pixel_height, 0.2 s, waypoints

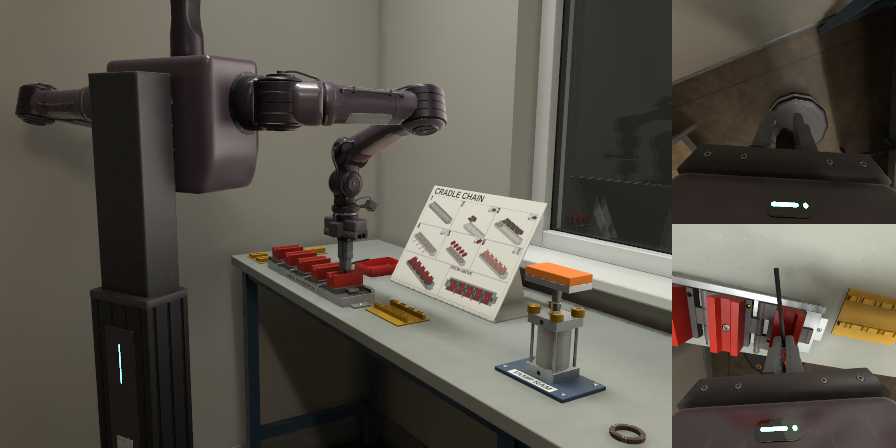R 24 379 1562, 0 100 0, 71 0 -71, 4. L -515 330 1766, 0 100 0, 100 1 7, 26. Base. Camera 471, 0 17 98, 100 0 0

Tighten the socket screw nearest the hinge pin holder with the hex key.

R345263092500551500496 L154230141 B500500500
